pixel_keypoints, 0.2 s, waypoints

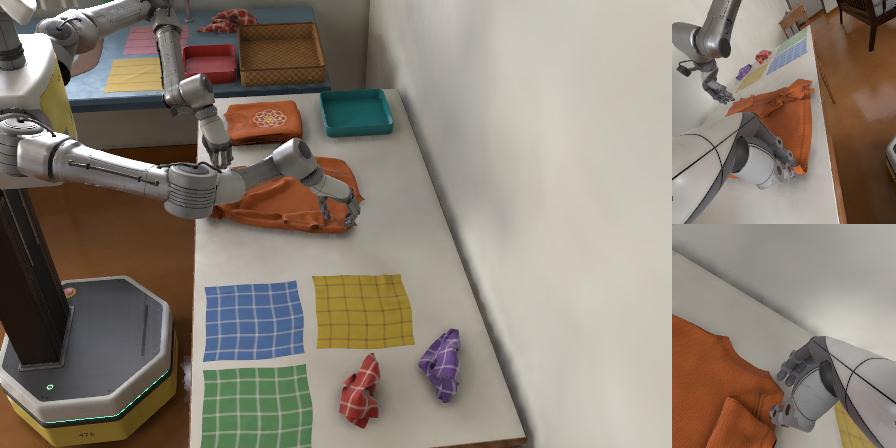R 5 -21 1853, 1 74 68, 99 7 -8, 36, tips 14 24 134, 25 77 136, 7 77 135, -11 77 131. L -354 -171 2049, -2 74 67, -58 -56 59, 0, tips 18 -45 134, 27 -54 136, 5 -53 135, -11 -51 131. Base. Camera 1288, 2 -74 -68

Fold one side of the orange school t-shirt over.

R502442509491492509513495509t500500500m500500500 L377363500t507454472i491527485m500513492 B500500500
